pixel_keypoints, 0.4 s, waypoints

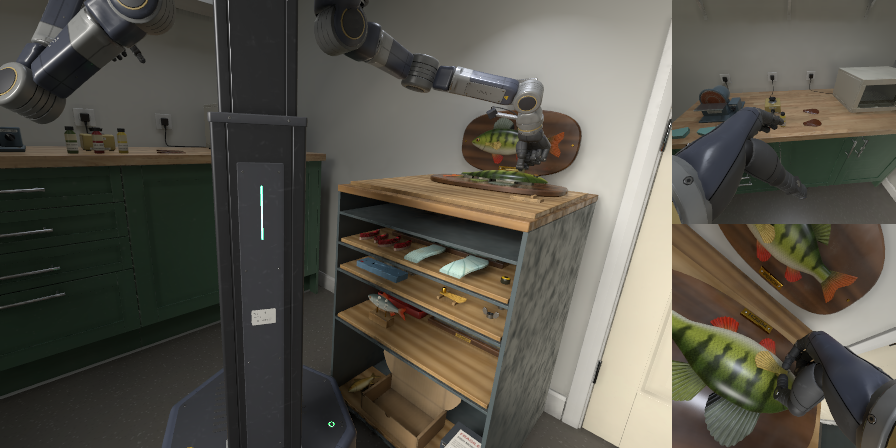R 577 -159 1004, -4 96 26, 73 -15 67, 1, tips 18 34 106, 18 57 108, 7 43 65, -9 41 58, -21 40 53. L -588 -482 932, 20 59 78, 79 38 -48, 96, tips 15 12 123, 21 -106 124, 4 -106 125, -13 -107 122, -28 -104 102. Base. Camera 1010, 4 -96 -26

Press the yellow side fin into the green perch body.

R692360499684420502685421496t500504497i501493496m500501498r499501499l500501498 L264180500306253500286245500 B500500500
